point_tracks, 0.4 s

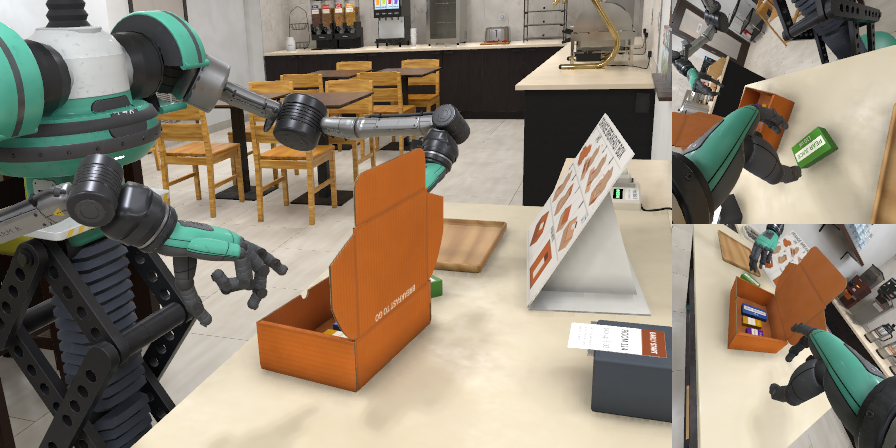R -135 101 891, 20 91 37, 85 -35 40, 73, tips 15 17 124, 25 132 108, 6 77 126, -10 40 66, -22 39 59. L 144 31 1284, 18 98 4, 89 -18 42, 63, tips 15 -7 125, 24 -86 126, 6 -86 125, -10 -40 66, -21 -39 60. Base. Camera 495, -5 -96 -28
0: (199.9, 216.3, 0.847)
1: (191.0, 319.7, 0.872)
2: (259.2, 290.4, 0.909)
3: (0.015, 0.017, 0.124)
4: (0.025, 0.132, 0.108)
5: (0.006, 0.077, 0.126)
6: (-0.010, 0.040, 0.066)
7: (-0.022, 0.039, 0.059)
10: (404.3, 173.9, 1.278)
11: (435.4, 235.9, 1.301)
12: (396.0, 244.7, 1.266)
13: (0.015, -0.007, 0.125)
14: (0.024, -0.086, 0.126)
15: (0.006, -0.086, 0.125)
16: (-0.010, -0.040, 0.066)
17: (-0.021, -0.039, 0.060)
base: (0.000, 0.000, 0.000)

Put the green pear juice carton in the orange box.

0: (199.9, 216.3, 0.847)
1: (191.1, 319.7, 0.872)
2: (259.1, 290.5, 0.909)
5: (0.006, 0.078, 0.126)
6: (-0.010, 0.041, 0.066)
7: (-0.021, 0.039, 0.058)
10: (405.5, 199.3, 1.289)
11: (434.6, 260.8, 1.310)
12: (398.7, 269.3, 1.278)
13: (0.015, -0.014, 0.125)
14: (0.024, -0.084, 0.126)
15: (0.006, -0.082, 0.125)
16: (-0.010, -0.040, 0.065)
17: (-0.021, -0.039, 0.059)
